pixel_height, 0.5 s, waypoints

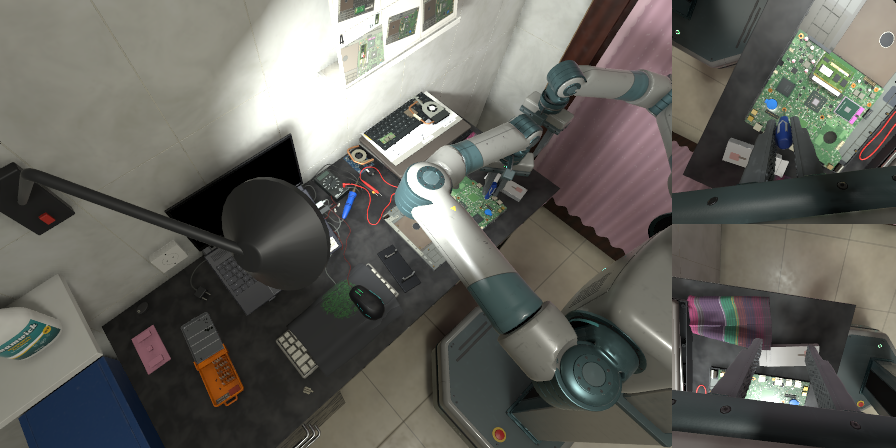R 545 983 785, 0 100 0, 64 0 -77, 60. L 416 1015 643, 0 100 0, -98 0 19, 19. Base. Camera 1131, -5 88 47, 100 5 0

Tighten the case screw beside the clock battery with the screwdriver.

R526144147 L489190114500542500481 B500500500
